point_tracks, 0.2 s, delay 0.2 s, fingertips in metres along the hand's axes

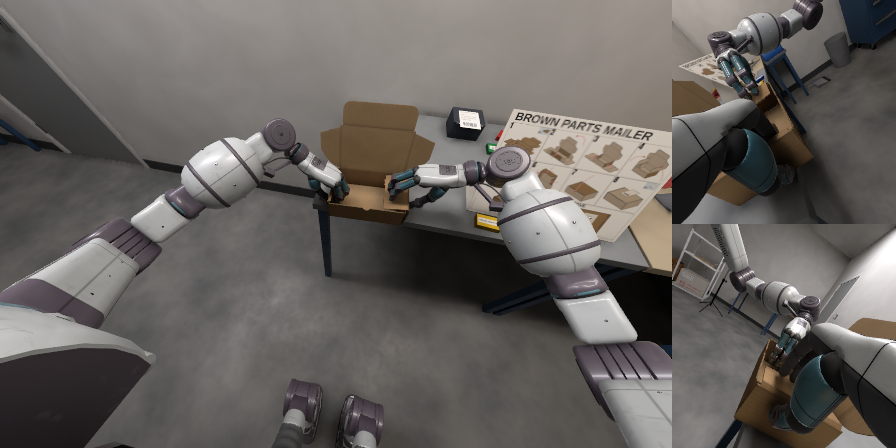R 200 -74 667, -46 40 79, -87 -39 -31, 48, tips 21 23 153, 30 91 154, 6 92 155. L -15 -77 735, 16 57 81, -96 -11 27, 3, tips 23 -47 152, 29 -71 154, 6 -71 152. Base. Camera 1381, 0 -54 -84
0: (435.0, 175.2, 0.572)
1: (410.8, 203.0, 0.677)
2: (393.2, 193.2, 0.656)
3 thumb: (0.021, 0.023, 0.153)
4 index: (0.030, 0.091, 0.154)
5 middle: (0.006, 0.092, 0.155)
10: (323.2, 171.9, 0.638)
11: (327.2, 199.1, 0.738)
12: (334.0, 199.7, 0.732)
13 thumb: (0.023, -0.047, 0.152)
14 index: (0.029, -0.071, 0.154)
15 middle: (0.006, -0.071, 0.152)
base: (0.000, 0.000, 0.000)

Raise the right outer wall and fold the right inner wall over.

0: (426.9, 172.8, 0.572)
1: (408.5, 202.1, 0.677)
2: (389.5, 193.9, 0.663)
3 thumb: (0.021, 0.025, 0.153)
4 index: (0.030, 0.091, 0.155)
5 middle: (0.006, 0.091, 0.155)
10: (323.4, 173.2, 0.644)
11: (327.8, 200.1, 0.743)
12: (333.6, 200.6, 0.738)
13 thumb: (0.024, -0.064, 0.146)
14 index: (0.029, -0.057, 0.148)
15 middle: (0.006, -0.062, 0.148)
